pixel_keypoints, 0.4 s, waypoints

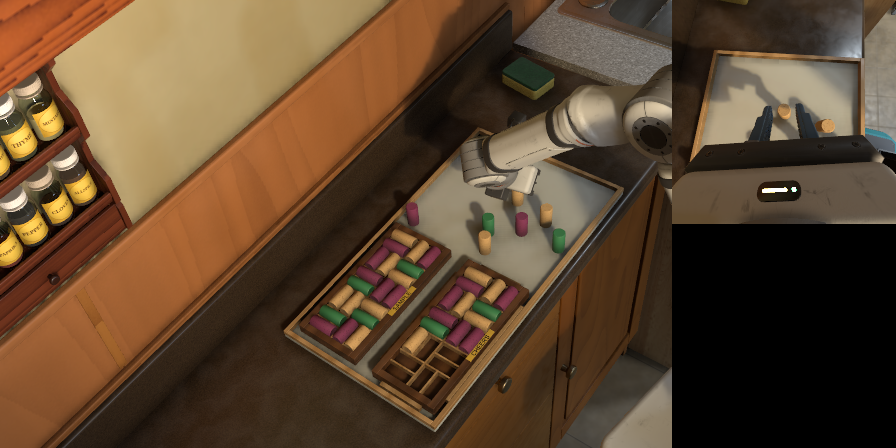R 325 -79 1603, 41 9 91, 86 29 -42, 33. Base. Camera 2174, -14 -66 -74

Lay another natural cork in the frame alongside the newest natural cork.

R662437517664444515691456515 B500500500
